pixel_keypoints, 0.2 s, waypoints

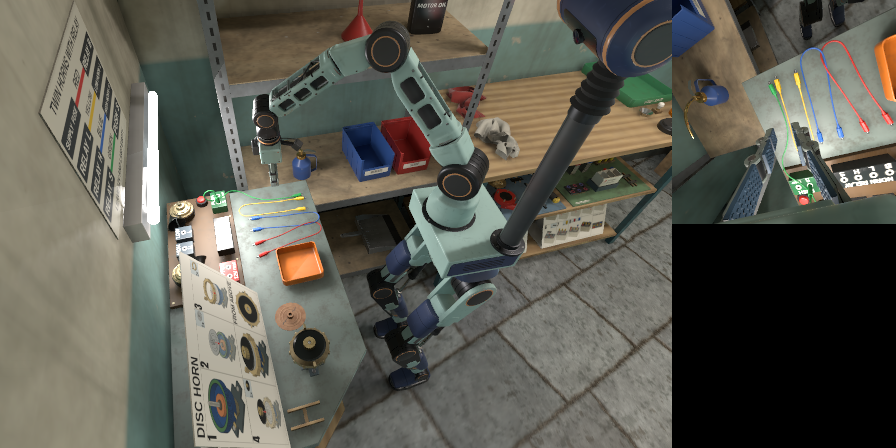R -199 -153 1272, -6 49 87, 15 86 -48, 29. Base. Camera 1017, 4 -65 -76

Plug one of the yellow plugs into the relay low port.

R431414525452435517454455509 B500500500
